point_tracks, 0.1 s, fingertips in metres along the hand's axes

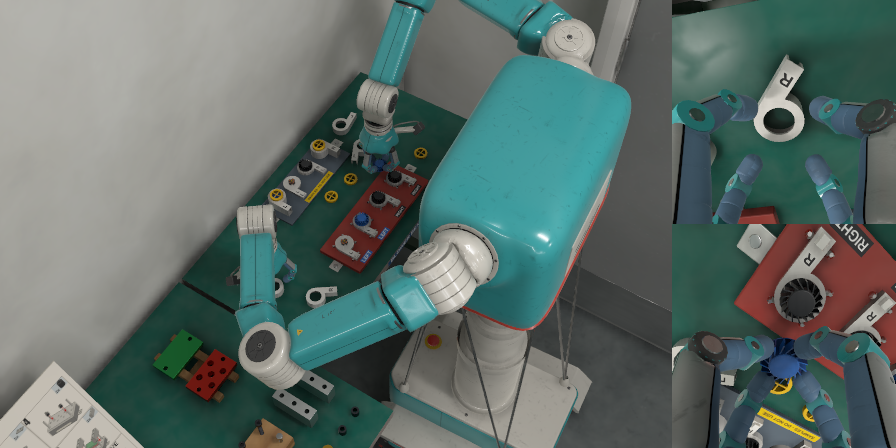R 99 -139 1962, 6 56 82, -65 65 -40, 24, tips 0 -19 121, 19 0 121, 0 19 121, -19 0 121. L -139 116 1828, 6 55 83, -100 6 3, 51, tips 0 32 123, 32 0 123, 0 -32 123, -32 0 123. Base. Camera 2415, -6 -56 -83
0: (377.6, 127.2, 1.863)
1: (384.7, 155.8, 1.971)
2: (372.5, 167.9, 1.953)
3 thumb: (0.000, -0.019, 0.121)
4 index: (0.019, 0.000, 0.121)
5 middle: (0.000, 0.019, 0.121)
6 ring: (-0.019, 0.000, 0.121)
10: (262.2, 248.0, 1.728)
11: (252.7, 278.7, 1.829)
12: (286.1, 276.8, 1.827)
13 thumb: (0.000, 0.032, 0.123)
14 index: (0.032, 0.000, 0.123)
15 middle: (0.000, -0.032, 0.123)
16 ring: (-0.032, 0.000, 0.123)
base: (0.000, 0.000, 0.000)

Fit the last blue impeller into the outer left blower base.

0: (367.0, 146.0, 1.835)
1: (372.9, 176.2, 1.939)
2: (364.5, 184.4, 1.928)
3 thumb: (0.000, -0.001, 0.112)
4 index: (-0.007, 0.000, 0.105)
5 middle: (0.000, -0.007, 0.105)
6 ring: (0.006, 0.000, 0.105)
10: (262.2, 247.9, 1.728)
11: (252.9, 278.7, 1.829)
12: (286.1, 276.8, 1.827)
16 ring: (-0.033, 0.000, 0.123)
